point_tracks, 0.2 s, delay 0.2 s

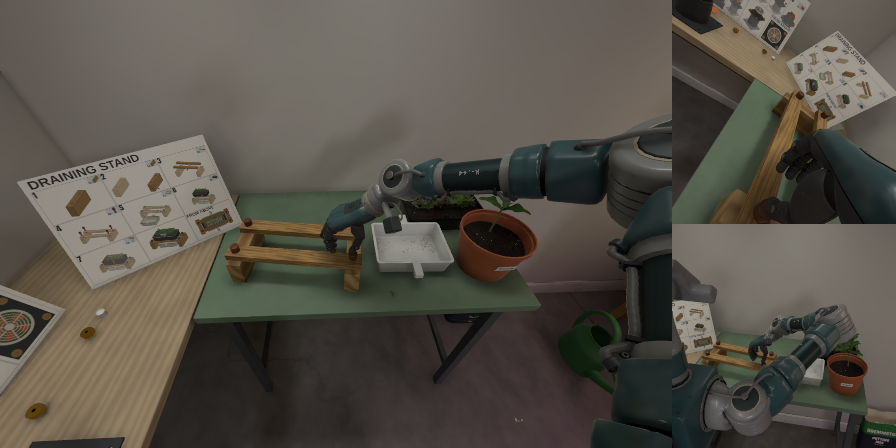R 16 57 627, -4 73 69, -99 -12 7, 29, tips 15 25 124, 21 69 126, 4 69 125, -13 70 122, -27 72 110. Base. Head -3 43. Camera 603, 0 -73 -68
0: (344.8, 208.6, 0.545)
1: (351.9, 248.0, 0.625)
2: (331.6, 245.5, 0.628)
3: (0.015, 0.025, 0.124)
4: (0.021, 0.069, 0.126)
5: (0.004, 0.069, 0.125)
6: (-0.013, 0.070, 0.122)
7: (-0.027, 0.072, 0.110)
base: (0.000, 0.000, 0.000)
head: (-0.050, 0.749)

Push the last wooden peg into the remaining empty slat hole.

0: (345.2, 214.6, 0.555)
1: (352.5, 252.7, 0.635)
2: (331.4, 250.0, 0.639)
3: (0.014, 0.022, 0.124)
4: (0.021, 0.070, 0.126)
7: (-0.027, 0.071, 0.109)
head: (-0.048, 0.749)
